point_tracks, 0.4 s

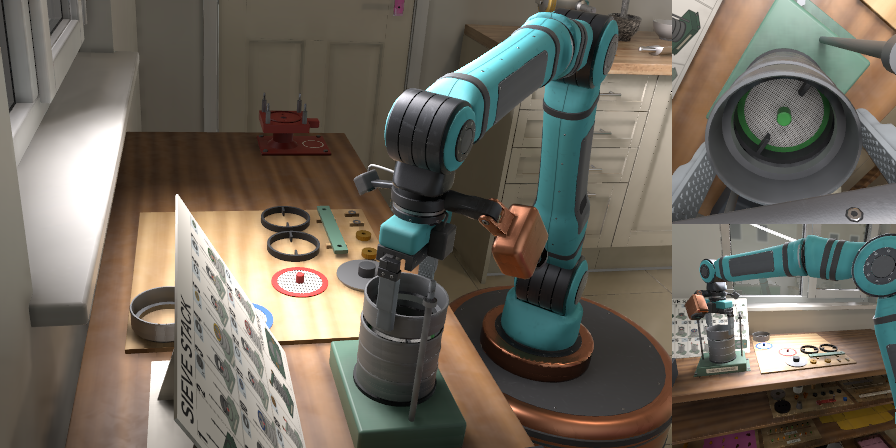R 89 95 900, -7 89 44, 51 -35 79, 105. Camera 647, 7 -89 -44
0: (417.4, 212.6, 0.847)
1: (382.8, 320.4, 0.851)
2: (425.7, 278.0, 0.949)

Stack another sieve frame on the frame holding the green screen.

0: (416.2, 219.8, 0.851)
1: (383.7, 325.2, 0.859)
2: (423.0, 285.7, 0.949)
